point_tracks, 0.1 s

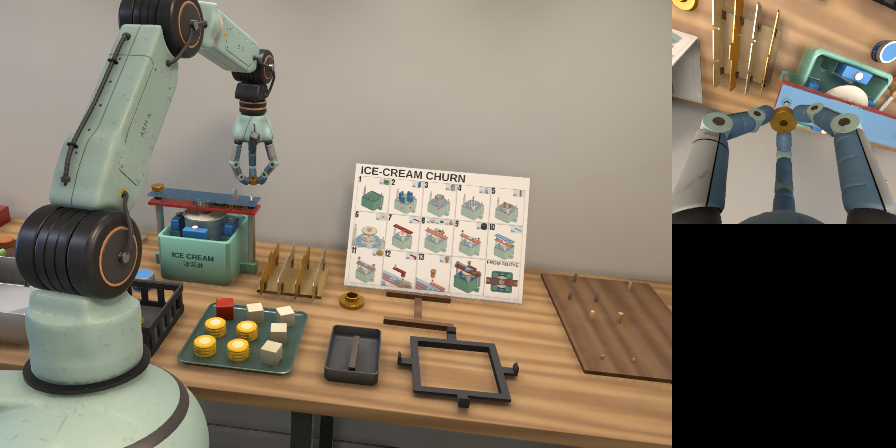R -191 -108 1331, -5 92 39, -94 -18 30, 24, tips 0 -20 146, 17 9 146, -17 10 146. Base. Camera 679, 5 -92 -39
0: (252.0, 125.1, 1.284)
1: (260.7, 177.8, 1.324)
2: (243.8, 174.9, 1.337)
3: (0.000, -0.020, 0.146)
4: (0.017, 0.009, 0.146)
5: (-0.017, 0.010, 0.146)
base: (0.000, 0.000, 0.000)

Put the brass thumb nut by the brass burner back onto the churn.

0: (251.1, 129.6, 1.292)
1: (256.8, 181.3, 1.335)
2: (245.4, 179.4, 1.343)
3: (0.000, -0.012, 0.142)
4: (0.006, 0.003, 0.140)
5: (-0.006, 0.004, 0.140)
